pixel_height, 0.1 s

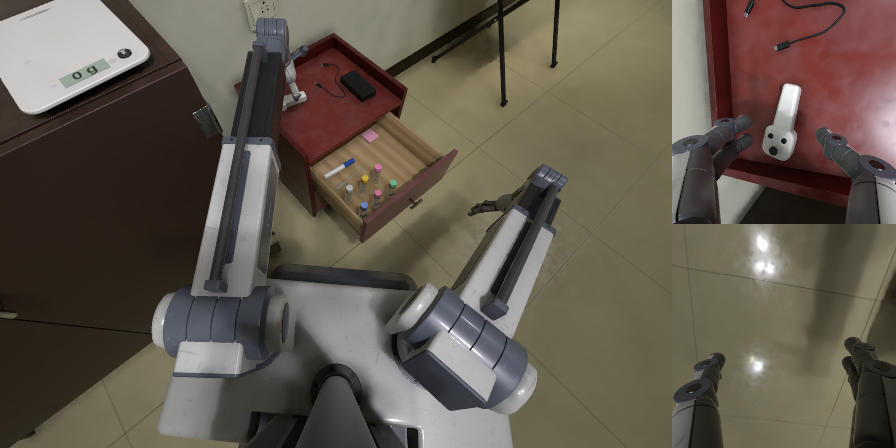R 509 830 382, -1 100 0, -79 -1 62, 126, tips 0 -75 146, 12 74 147, -12 74 147. L -151 636 773, -2 91 42, 53 37 -76, 68, tips 0 43 146, 12 -42 147, -12 -42 147. Camera 894, 0 91 42, 100 0 0

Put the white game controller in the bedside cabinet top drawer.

R493222063 L288085257498500499499t500498500i500501500m500501500
